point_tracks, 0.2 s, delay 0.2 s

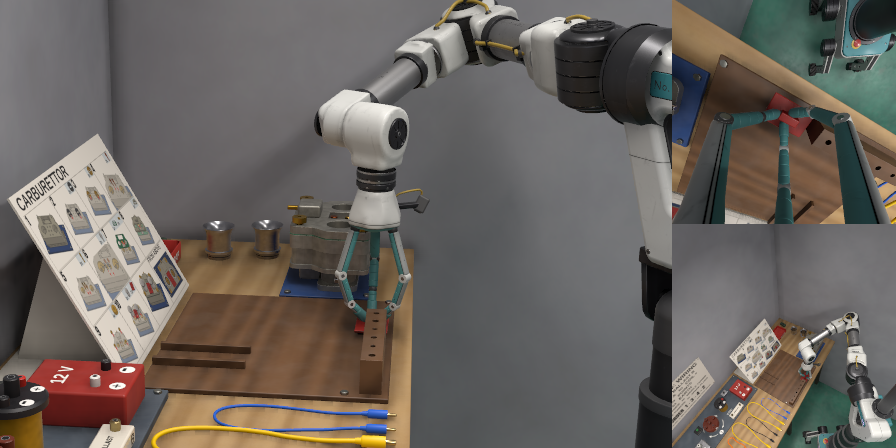R 55 140 1739, -3 96 28, -8 28 -96, 12, tips 0 -13 199, 13 7 199, -9 5 199. Base. Camera 644, 2 -96 -28
0: (372.9, 239.3, 1.705)
1: (370.7, 309.4, 1.754)
2: (369.7, 316.8, 1.724)
3: (0.000, -0.013, 0.199)
4: (0.013, 0.007, 0.199)
5: (-0.009, 0.005, 0.199)
base: (0.000, 0.000, 0.000)

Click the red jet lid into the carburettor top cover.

0: (372.3, 193.5, 1.703)
1: (369.3, 266.3, 1.747)
2: (370.0, 270.4, 1.728)
3: (0.000, 0.001, 0.194)
4: (-0.005, -0.003, 0.192)
5: (0.008, -0.005, 0.191)
